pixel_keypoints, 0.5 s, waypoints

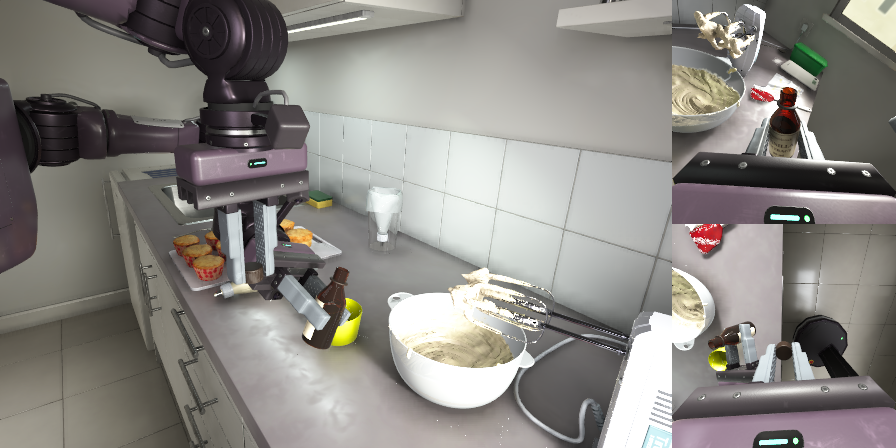R -85 41 408, -1 94 33, -78 20 -60, 21. L -9 109 490, 64 57 -51, -55 -11 -83, 35. Camera 410, 1 -94 -33

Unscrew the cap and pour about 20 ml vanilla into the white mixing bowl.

R407379501423557486406564517 L483527529530618540540629524
